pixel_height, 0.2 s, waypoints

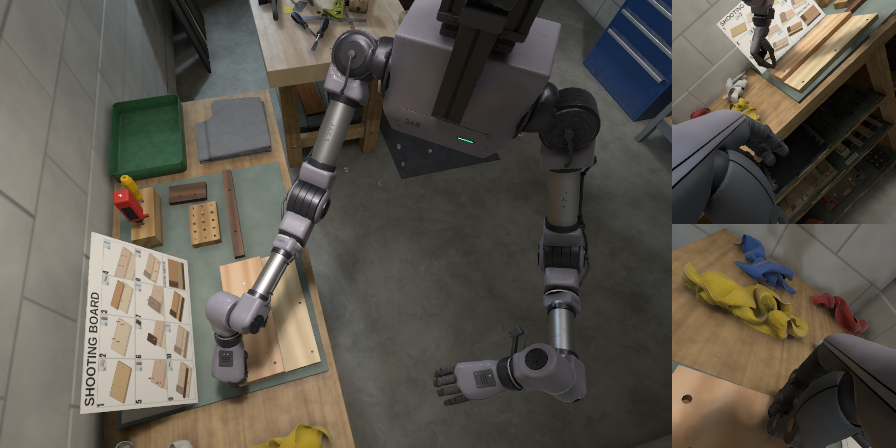R -217 1041 146, 1 100 0, -1 0 -100, 0, tips 15 39 124, 21 50 125, 5 54 125, -12 43 56, -28 41 51. L 318 948 121, 0 100 0, 100 0 8, 88, tips 15 5 124, 25 -98 126, 5 -98 125, -15 -99 122, -38 -94 107. Base. Camera 1109, 2 87 49, 100 -2 0

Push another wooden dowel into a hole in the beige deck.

R243370065500500500500t500509497i500498499m500494497r500500500l500500500 L459376161500500500501t501499500i500501500m500500500r500500500l499497499 B500500500
